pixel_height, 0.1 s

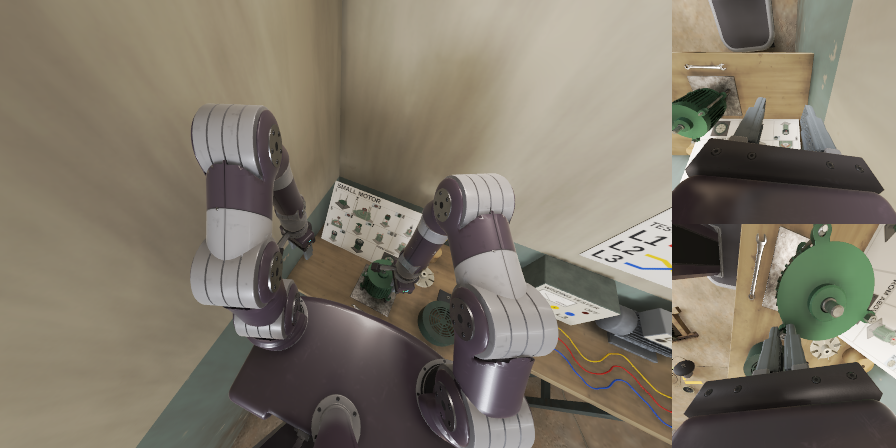R 206 763 258, 0 100 0, 0 0 100, 10. L -113 654 344, 0 100 0, -78 0 62, 50. Base. Camera 952, 0 83 56, 100 0 0

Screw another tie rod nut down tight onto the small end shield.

R395286188500556500499 L301249298 B500500500
